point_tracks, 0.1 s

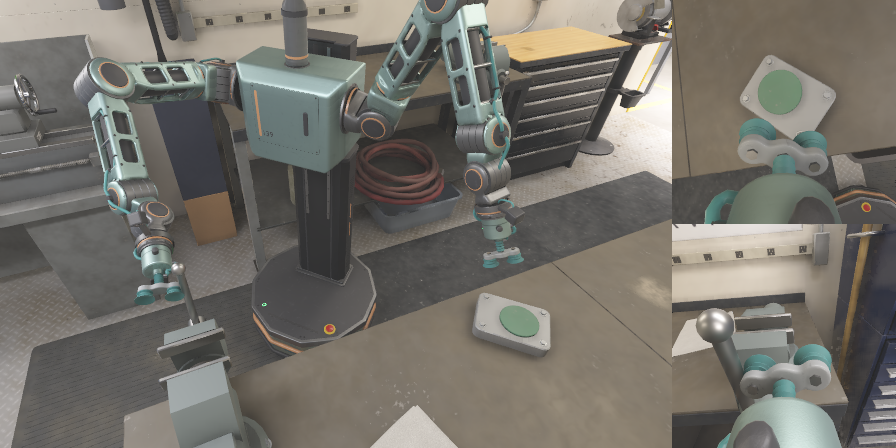R -309 131 679, 36 71 -60, -91 11 -41, 40. L 348 80 804, 27 94 23, -95 22 23, 40. Camera 1598, 0 -76 -65
0: (154.4, 246.4, 0.751)
1: (178.1, 294.2, 0.691)
2: (140.9, 300.8, 0.667)
10: (491.9, 207.1, 0.777)
11: (487.0, 264.3, 0.811)
12: (517.2, 258.7, 0.797)

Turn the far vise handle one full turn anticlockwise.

0: (181.6, 240.3, 0.764)
1: (207.4, 286.7, 0.704)
2: (172.0, 293.0, 0.680)
10: (492.1, 207.1, 0.777)
11: (487.3, 264.3, 0.811)
12: (517.5, 258.7, 0.797)
